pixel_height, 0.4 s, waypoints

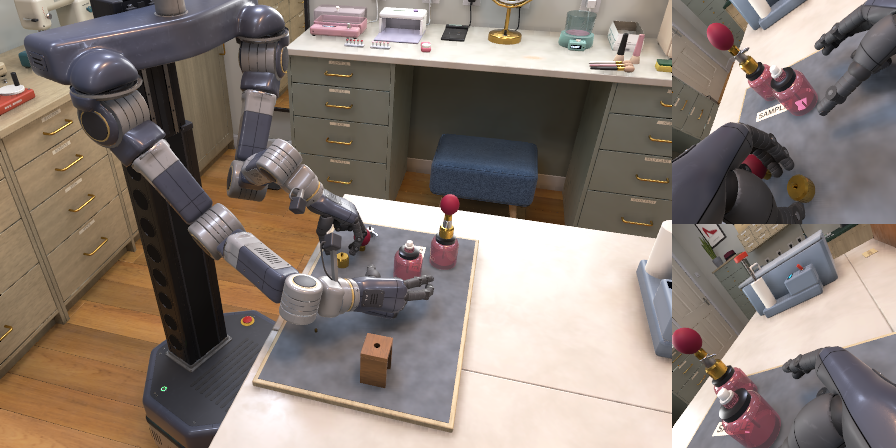R 117 702 843, 37 38 85, 92 0 -40, 96, tips 15 -12 123, 24 105 125, 6 106 125, -9 41 66, -22 39 59. L 2 710 946, 1 100 0, -99 1 -11, 34, tips 15 -23 124, 24 -72 125, 6 -72 125, -10 -40 66, -21 -39 60. Base. Camera 767, -1 56 83, 100 1 0

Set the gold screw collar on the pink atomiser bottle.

R398275065t500505501i500498500m500498500r500500499l500500500 L340256033500500500501t500499500i500501500m501501500r500500500l500500501 B500500500
